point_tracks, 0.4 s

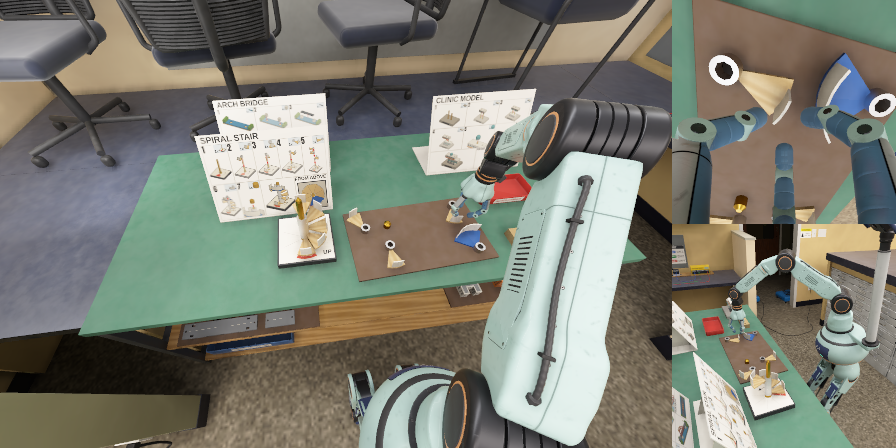R 431 -46 823, -1 58 81, -10 81 -58, 35, tips 0 -26 146, 22 13 147, -22 13 146. Base. Camera 726, 0 -58 -81
0: (478.8, 184.2, 0.725)
1: (459.9, 203.2, 0.839)
2: (463.2, 215.8, 0.806)
3: (0.000, -0.026, 0.146)
4: (0.022, 0.013, 0.147)
5: (-0.022, 0.013, 0.146)
base: (0.000, 0.000, 0.000)

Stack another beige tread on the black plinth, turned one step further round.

0: (478.1, 185.5, 0.729)
1: (459.7, 204.5, 0.842)
2: (462.6, 216.4, 0.812)
3: (0.000, -0.024, 0.146)
4: (0.020, 0.011, 0.147)
5: (-0.020, 0.012, 0.146)
